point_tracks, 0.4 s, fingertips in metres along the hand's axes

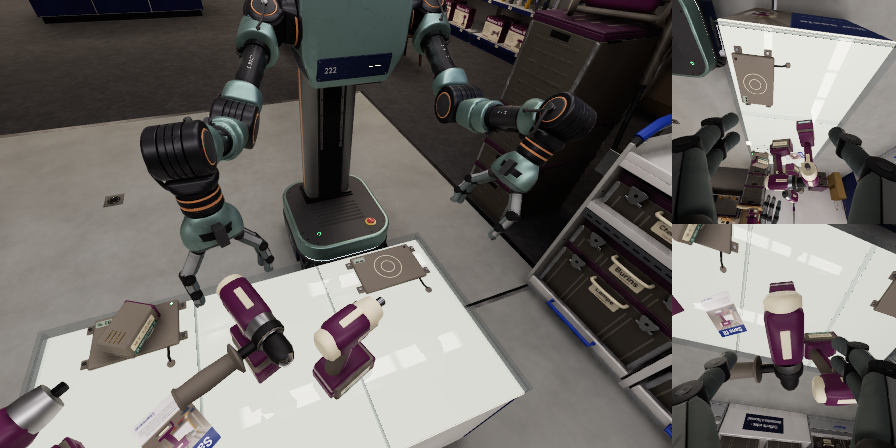R -176 94 547, 9 80 59, 77 -43 46, 104, tips 0 -61 146, 12 60 147, -12 60 147. L 306 -22 698, -46 72 52, 39 69 -62, 99, tips 0 59 145, 12 -57 147, -12 -57 146. Camera 746, 3 -71 -71
0: (209.5, 221.5, 0.476)
1: (196.9, 297.6, 0.518)
2: (264.2, 260.1, 0.576)
3 thumb: (0.000, -0.061, 0.146)
4 index: (0.012, 0.060, 0.147)
5 middle: (-0.012, 0.060, 0.147)
10: (516.4, 168.2, 0.636)
11: (494.0, 232.0, 0.662)
12: (458.1, 195.5, 0.735)
13 thumb: (0.000, 0.059, 0.145)
14 index: (0.012, -0.057, 0.147)
15 middle: (-0.012, -0.057, 0.146)

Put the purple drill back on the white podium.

0: (199.7, 198.0, 0.451)
1: (185.7, 280.6, 0.493)
2: (260.0, 241.6, 0.553)
3 thumb: (0.000, -0.064, 0.146)
4 index: (0.012, 0.063, 0.147)
5 middle: (-0.012, 0.063, 0.146)
10: (516.5, 168.1, 0.636)
11: (494.1, 232.1, 0.661)
12: (458.0, 195.4, 0.735)
14 index: (0.012, -0.058, 0.147)
15 middle: (-0.012, -0.058, 0.146)
